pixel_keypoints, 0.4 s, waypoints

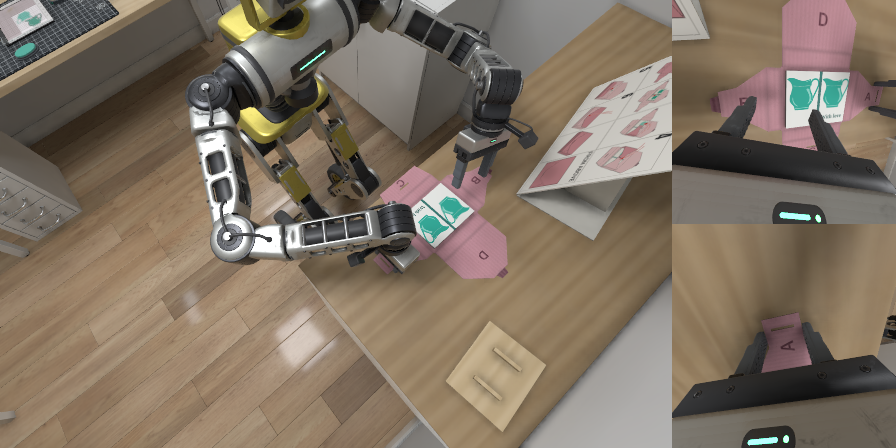R 122 81 767, 8 39 92, -66 -67 34, 50. L 312 -110 764, 2 71 71, -87 36 -34, 74. Base. Camera 759, -8 -38 -92

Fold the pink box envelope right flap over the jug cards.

R555524501561564503541537499 L654351501637432507645402515 B500500500
